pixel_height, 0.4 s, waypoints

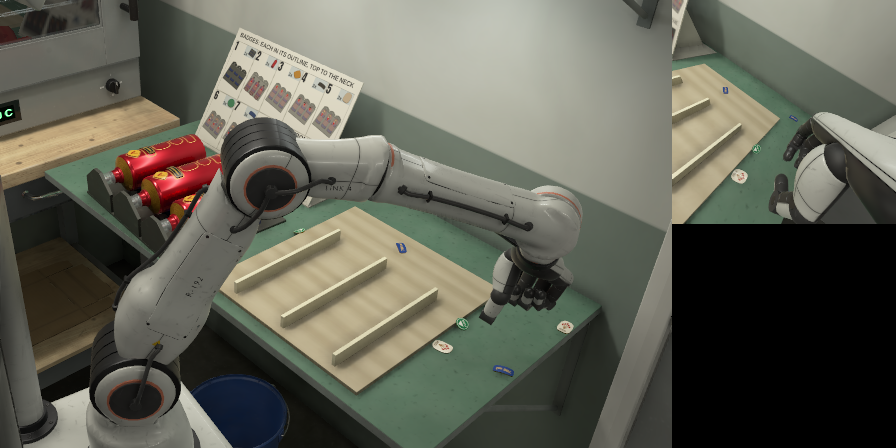R 331 844 1044, -24 97 0, 55 14 83, 13, tips 24 42 155, 25 91 157, 9 62 106, -14 57 94, -31 55 85. Base. Camera 949, 4 55 84, 100 -7 0

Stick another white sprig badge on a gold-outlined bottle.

R478303114489542543509t500493501i500505500m500500500r500500500l500500500 B500500500
